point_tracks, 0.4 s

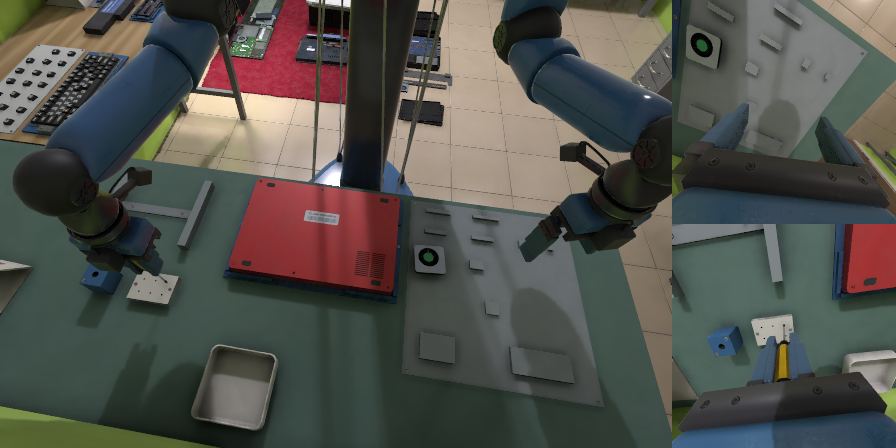R -313 68 586, -1 51 86, 99 10 -4, 18. L 358 37 566, -2 52 86, 99 -11 9, 94. Base. Camera 633, 2 -52 -86
0: (107.2, 228.0, 0.483)
1: (135.3, 262.9, 0.587)
2: (157.3, 265.2, 0.585)
10: (609.5, 204.1, 0.463)
11: (591.3, 242.0, 0.571)
12: (524.8, 250.6, 0.560)
base: (0.000, 0.000, 0.000)

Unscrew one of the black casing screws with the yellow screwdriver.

0: (106.4, 226.7, 0.482)
1: (139.8, 262.3, 0.586)
2: (151.5, 263.6, 0.585)
10: (609.5, 204.1, 0.463)
11: (591.2, 242.0, 0.571)
12: (524.8, 250.5, 0.560)
